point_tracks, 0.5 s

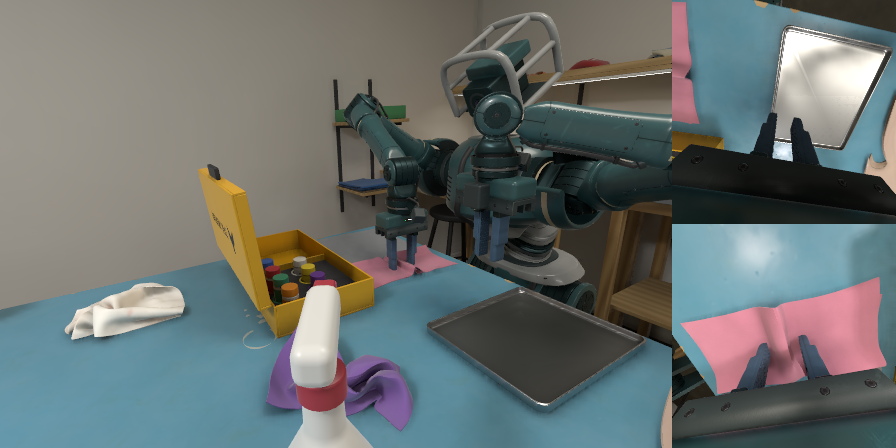R 152 87 807, 6 96 28, -89 18 -41, 40. L 246 42 561, 6 96 29, 42 24 -88, 20. Base. Camera 338, -6 -96 -29
0: (400.6, 210.6, 0.773)
1: (411.3, 258.0, 0.819)
2: (390.1, 263.7, 0.794)
10: (493.2, 175.0, 0.527)
11: (498.3, 253.1, 0.544)
12: (478.2, 245.6, 0.579)
base: (0.000, 0.000, 0.000)

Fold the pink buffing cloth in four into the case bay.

0: (400.6, 211.1, 0.773)
1: (410.1, 258.7, 0.818)
2: (391.3, 263.8, 0.796)
10: (493.2, 175.0, 0.527)
11: (498.3, 253.2, 0.544)
12: (478.2, 245.6, 0.579)
